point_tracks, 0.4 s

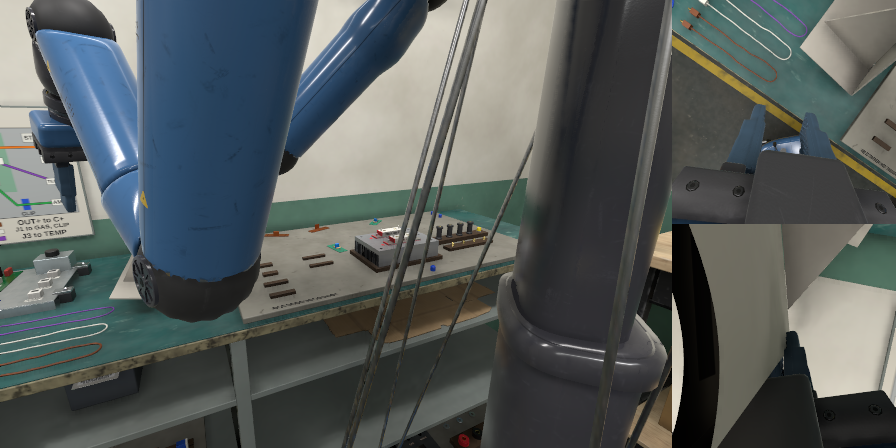R -459 -151 826, -15 25 96, -84 48 -25, 7. L -365 -39 485, -32 79 52, 65 -22 73, 38. Base. Camera 386, -1 -96 -28
0: (131.5, 139.9, 0.711)
1: (158.0, 160.9, 0.830)
2: (147.6, 165.6, 0.823)
10: (80.8, 118.6, 0.423)
11: (110.3, 193.5, 0.506)
12: (63.4, 199.7, 0.464)
base: (0.000, 0.000, 0.000)

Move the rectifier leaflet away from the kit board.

0: (115.1, 158.8, 0.707)
1: (145.2, 176.3, 0.826)
2: (137.9, 180.7, 0.821)
10: (80.5, 118.5, 0.422)
11: (110.1, 193.5, 0.506)
12: (63.2, 199.8, 0.463)
